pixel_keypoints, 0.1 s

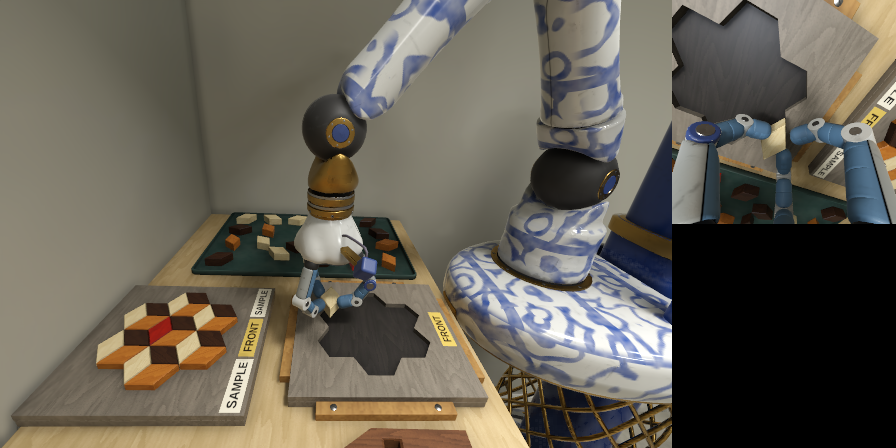R -15 120 449, -5 91 40, -100 -6 2, 26, tips 0 -24 133, 14 8 130, -20 11 133. Base. Camera 338, 5 -91 -41

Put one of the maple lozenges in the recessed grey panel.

R492511504499620503479619502t500504498i500500500m504494497 B500500500
